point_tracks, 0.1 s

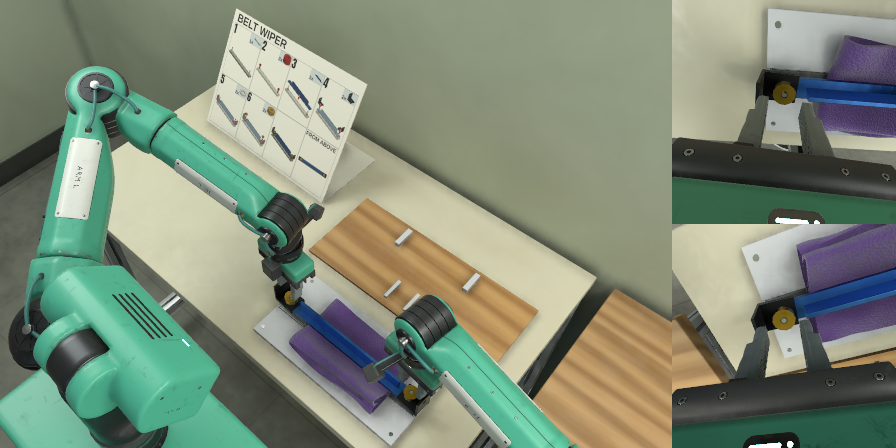R 135 279 1110, 1 62 79, -66 -59 47, 33. L -91 121 1237, 1 61 79, 67 58 -46, 33. Base. Camera 1131, -1 -62 -79
0: (418.6, 350.8, 1.016)
1: (423.0, 392.9, 1.098)
2: (401.4, 371.4, 1.123)
10: (284.2, 249.0, 1.142)
11: (297.3, 293.3, 1.225)
12: (279.9, 276.3, 1.249)
base: (0.000, 0.000, 0.000)

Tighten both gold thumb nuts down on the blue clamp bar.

0: (419.1, 350.8, 1.015)
1: (427.1, 386.7, 1.105)
2: (397.7, 377.2, 1.116)
10: (284.2, 248.4, 1.143)
11: (301.1, 287.9, 1.232)
12: (275.7, 280.7, 1.243)
